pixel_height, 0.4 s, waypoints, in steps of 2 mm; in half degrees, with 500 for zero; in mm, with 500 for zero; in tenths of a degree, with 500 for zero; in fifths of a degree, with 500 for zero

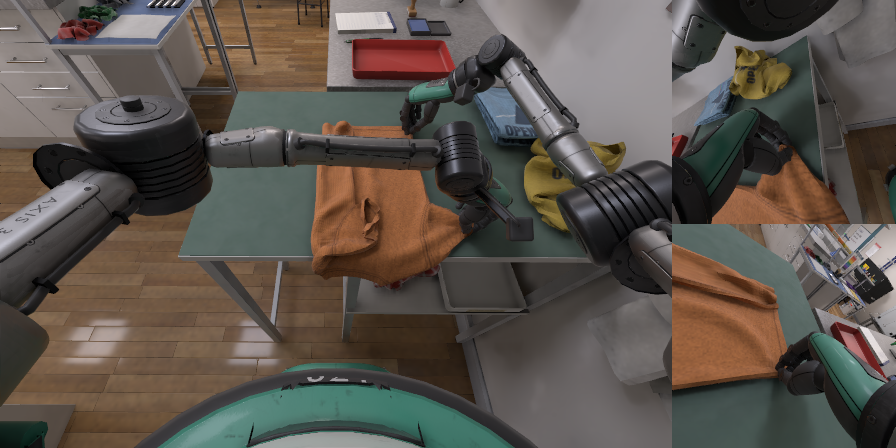R 187 421 555, -4 100 3, -82 -5 57, 0, tips 15 50 120, 22 57 125, 4 55 123, -13 53 122, -27 55 109. L 244 417 271, 0 100 0, -92 0 -40, 0, tips 16 -43 122, 21 -58 125, 4 -55 124, -13 -52 122, -27 -54 109. Base. Head 0 52. Camera 1339, 0 83 56, 100 0 0

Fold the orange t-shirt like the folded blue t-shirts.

R412128461t502507497i499491497m500498499r500500500l500500500 L468224465500504500500t501488495i500511496m500502499r500500500l500499500 B501500500
